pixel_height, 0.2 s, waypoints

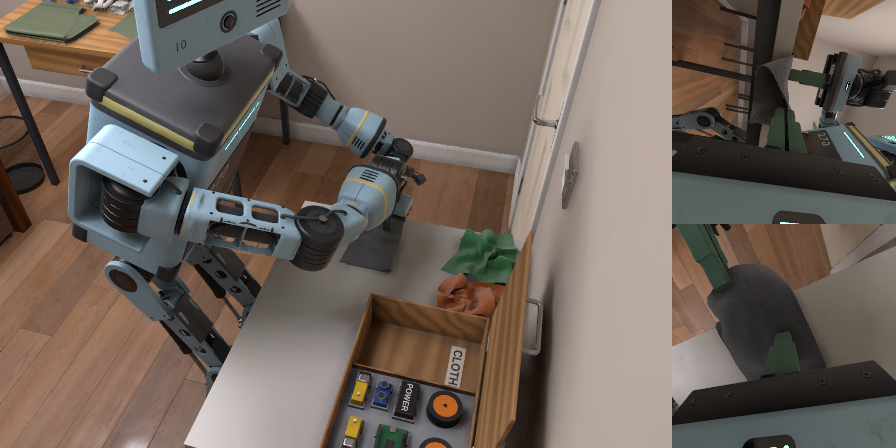R 111 1080 1135, 6 98 20, 90 3 -44, 0. L 101 1090 1244, -28 0 -96, -1 -100 0, 2. Base. Camera 1096, -1 69 73, 100 2 0

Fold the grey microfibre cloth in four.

R386225014500500500502 L381199006500500500498
